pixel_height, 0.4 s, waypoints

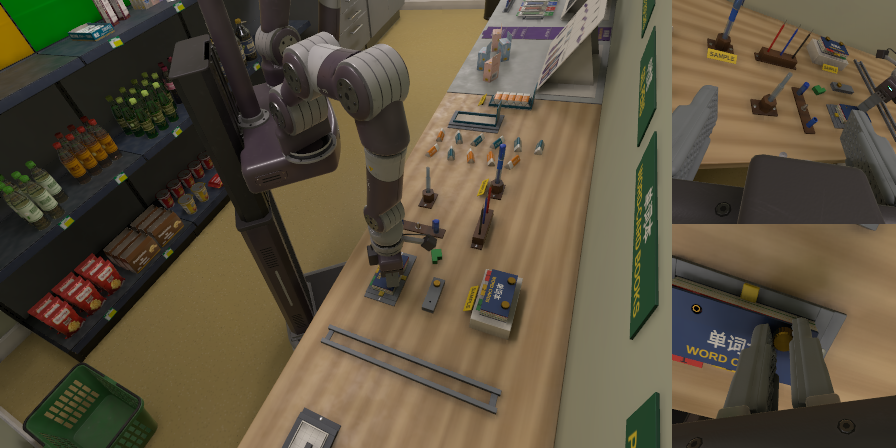R 0 769 558, 0 100 2, 4 2 -100, 15. L 22 555 1073, 59 29 -75, -68 -33 -66, 94. Base. Camera 813, -12 71 70, 98 17 0

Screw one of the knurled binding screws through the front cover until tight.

R391277045500492500512 L376088258500500500500 B500500500
